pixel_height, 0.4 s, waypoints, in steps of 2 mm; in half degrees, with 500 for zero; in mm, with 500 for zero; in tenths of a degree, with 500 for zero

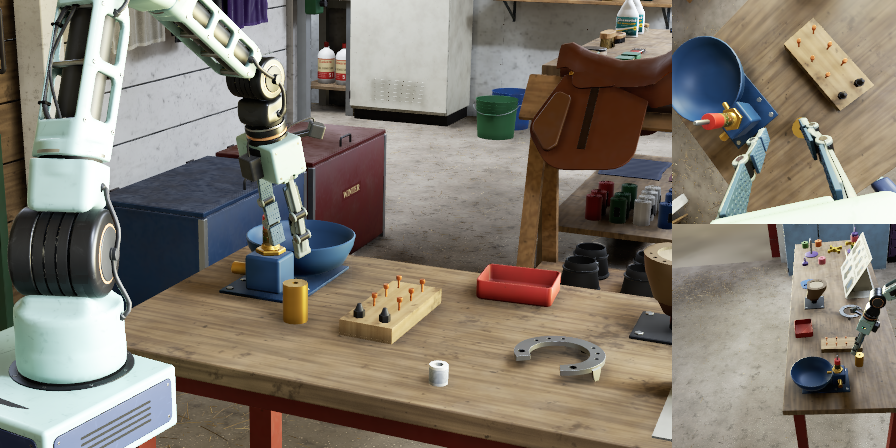R -74 518 1732, 16 96 22, 64 7 -76, 54. Base. Camera 1470, 0 27 96, 100 -1 0

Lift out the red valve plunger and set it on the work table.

R264197501533466469500 B500500500
